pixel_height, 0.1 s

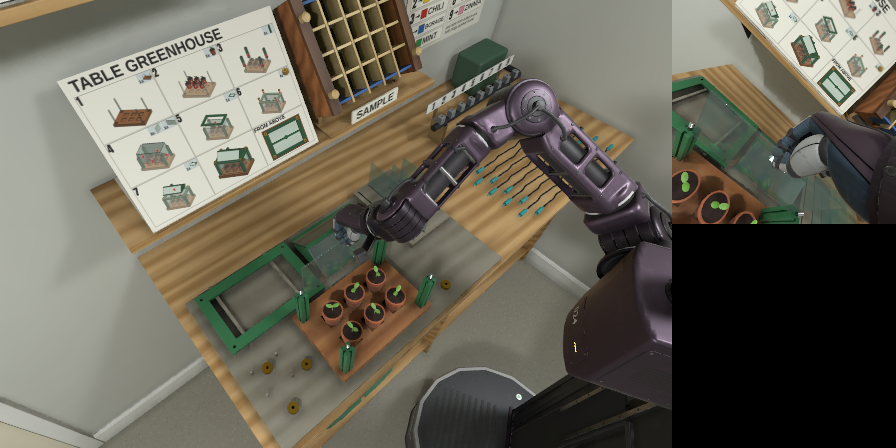R 32 683 475, -4 100 5, -67 -7 74, 0, tips 13 35 104, 19 46 105, 6 45 105, -8 34 49, -17 31 48. Base. Camera 926, 1 80 60, 100 -2 0

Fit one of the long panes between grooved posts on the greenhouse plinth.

R345242234500500500501t502518492i498491496m499492496r500500500l501500500 B500500500
